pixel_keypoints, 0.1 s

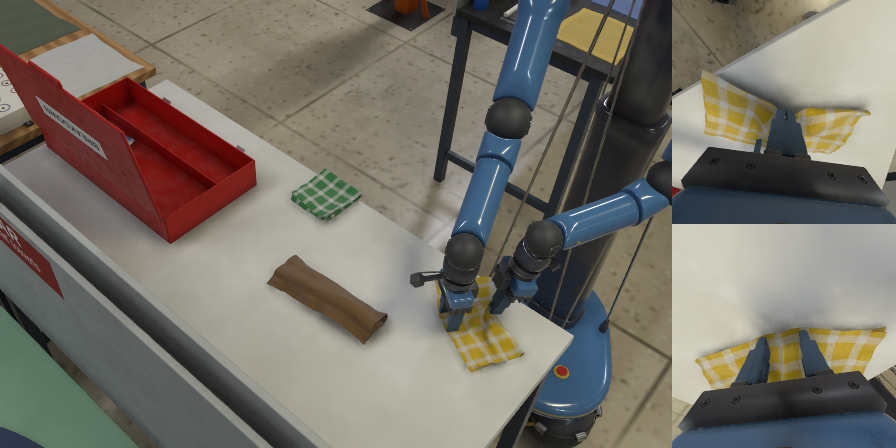R 255 210 1596, -2 69 72, -19 -71 68, 42. L 361 187 1594, -29 70 65, 22 71 -67, 2. Base. Camera 1305, 3 -69 -72

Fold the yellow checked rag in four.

R619589501615654503608624500 L682570500659626501656619499 B500500500
